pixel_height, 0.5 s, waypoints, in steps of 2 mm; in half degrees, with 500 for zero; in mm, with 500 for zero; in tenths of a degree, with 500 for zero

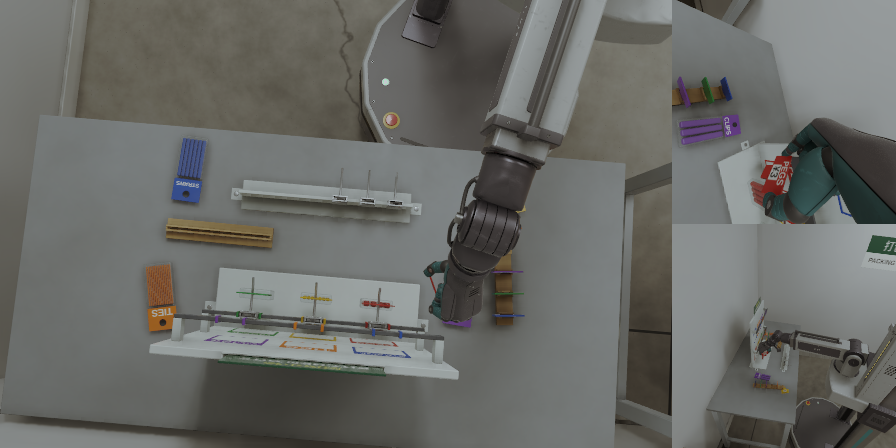R 174 1123 -2, -44 90 4, 33 20 -92, 28, tips 14 12 122, 15 78 123, 7 33 70, -8 29 64, -17 31 57. Base. Camera 2066, 0 99 10, 100 0 0

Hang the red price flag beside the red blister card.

R410299483485435500485t500512498i501486499m500500500r500500499l501500501 B500500500
